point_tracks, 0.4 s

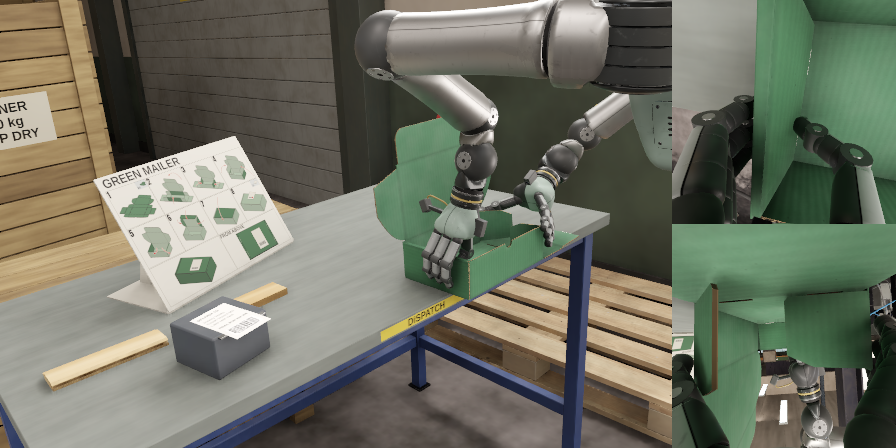R 383 9 1360, -63 68 -38, 65 19 -73, 126, tips 0 -98 129, 23 89 137, 0 91 136, -23 90 137. L 219 99 1211, -16 93 33, 74 -11 67, 19, tips 0 18 143, 23 -19 146, 0 -19 146, -23 -19 146. Base. Camera 541, -8 -94 -33
0: (535.5, 191.1, 1.406)
1: (480.9, 220.6, 1.414)
2: (537.6, 233.7, 1.307)
3: (0.000, -0.098, 0.129)
4: (0.023, 0.089, 0.137)
5: (0.000, 0.091, 0.136)
6: (-0.023, 0.090, 0.137)
10: (460.5, 216.3, 1.171)
11: (452.4, 271.4, 1.224)
12: (440.0, 274.8, 1.198)
13: (0.000, 0.018, 0.143)
14: (0.023, -0.019, 0.146)
15: (0.000, -0.019, 0.146)
16: (-0.023, -0.019, 0.146)
base: (0.000, 0.000, 0.000)

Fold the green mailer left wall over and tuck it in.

0: (535.2, 191.2, 1.405)
1: (480.6, 220.8, 1.414)
2: (537.3, 233.9, 1.307)
3: (0.000, -0.097, 0.130)
6: (-0.023, 0.087, 0.138)
10: (451.5, 219.4, 1.152)
11: (449.5, 271.5, 1.215)
12: (442.2, 275.5, 1.202)
13: (0.000, 0.007, 0.141)
14: (0.023, -0.012, 0.144)
15: (0.000, -0.012, 0.145)
16: (-0.023, -0.013, 0.144)
